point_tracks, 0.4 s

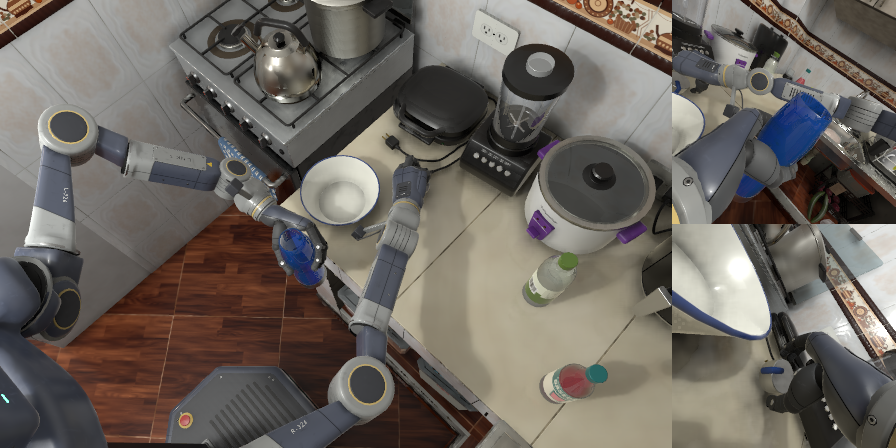R 190 -93 1114, 50 -8 86, -18 -98 1, 65, tips 15 7 125, 24 87 126, 6 87 125, -10 40 66, -21 39 60. L -67 86 942, 19 98 -8, -98 20 6, 34, tips 15 -21 123, 22 -71 124, 5 -70 124, -13 -76 121, -27 -82 109. Camera 1024, -10 -42 -90
0: (395.7, 184.3, 1.011)
1: (418.8, 201.4, 1.114)
2: (412.1, 165.8, 1.115)
3: (0.015, 0.007, 0.125)
4: (0.024, 0.087, 0.126)
5: (0.006, 0.087, 0.125)
6: (-0.010, 0.040, 0.066)
7: (-0.021, 0.039, 0.060)
10: (290.5, 207.2, 0.951)
11: (288.4, 268.5, 0.944)
12: (314.9, 263.4, 0.941)
13: (0.015, -0.021, 0.123)
14: (0.022, -0.071, 0.124)
15: (0.005, -0.070, 0.124)
16: (-0.013, -0.076, 0.121)
17: (-0.027, -0.082, 0.109)

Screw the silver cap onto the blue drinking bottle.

0: (396.7, 184.5, 1.022)
1: (419.6, 201.5, 1.125)
2: (412.8, 165.9, 1.126)
3: (0.015, 0.006, 0.125)
4: (0.023, 0.087, 0.126)
7: (-0.021, 0.040, 0.059)
10: (290.3, 207.2, 0.951)
11: (291.8, 267.9, 0.943)
12: (311.0, 264.1, 0.941)
13: (0.017, -0.058, 0.112)
14: (0.021, -0.053, 0.121)
15: (0.005, -0.054, 0.118)
16: (-0.012, -0.069, 0.119)
17: (-0.027, -0.081, 0.110)
